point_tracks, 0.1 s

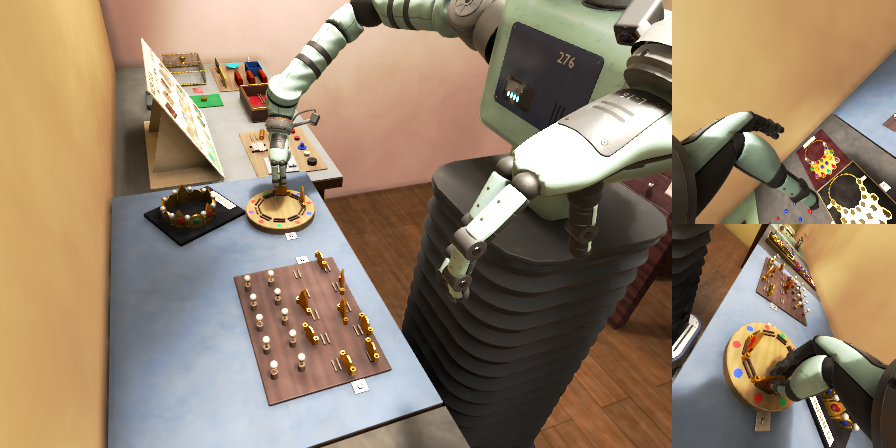R -131 -101 1100, -5 79 61, -13 60 -79, 0, tips 13 32 104, 20 44 106, 6 47 105. L 117 22 293, -6 79 61, 94 -17 31, 81, tips 13 10 103, 18 -89 104, 3 -90 105. Base. Camera 651, 6 -79 -61
0: (278.8, 135.1, 1.027)
1: (281.2, 178.6, 1.108)
2: (279.3, 183.1, 1.092)
3: (0.013, 0.032, 0.104)
4: (0.020, 0.044, 0.106)
5: (0.006, 0.047, 0.105)
10: (594.9, 69.9, 0.220)
11: (580.6, 243.8, 0.308)
12: (451.1, 274.0, 0.277)
13: (0.013, 0.010, 0.103)
14: (0.018, -0.089, 0.104)
15: (0.003, -0.090, 0.105)
base: (0.000, 0.000, 0.000)

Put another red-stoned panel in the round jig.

0: (278.8, 135.6, 1.028)
1: (281.2, 178.9, 1.110)
2: (279.2, 183.6, 1.093)
3: (0.013, 0.031, 0.104)
4: (0.020, 0.045, 0.106)
5: (0.006, 0.048, 0.105)
10: (595.0, 69.8, 0.220)
11: (580.8, 243.6, 0.308)
12: (451.2, 273.9, 0.277)
